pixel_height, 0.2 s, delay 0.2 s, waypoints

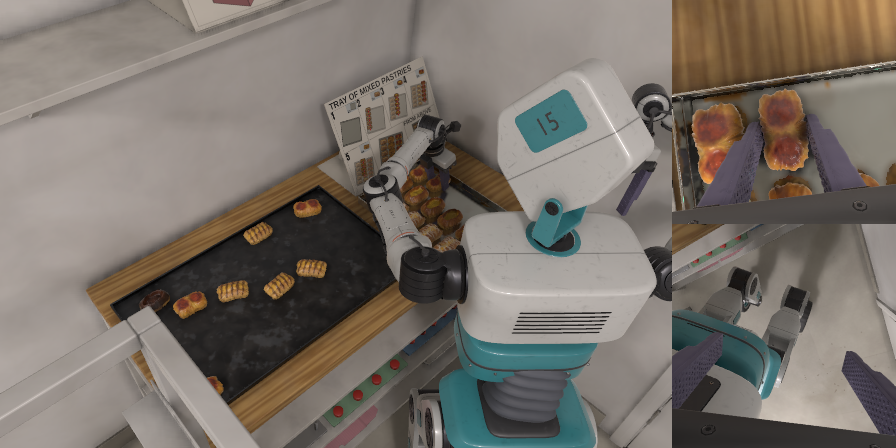R 585 868 896, -13 98 -15, 98 16 16, 128. L 324 1160 1317, 23 95 21, 65 0 -76, 47. Base. Camera 1183, 0 72 70, 100 0 0

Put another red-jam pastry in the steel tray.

L437181023500499500519 B500500500
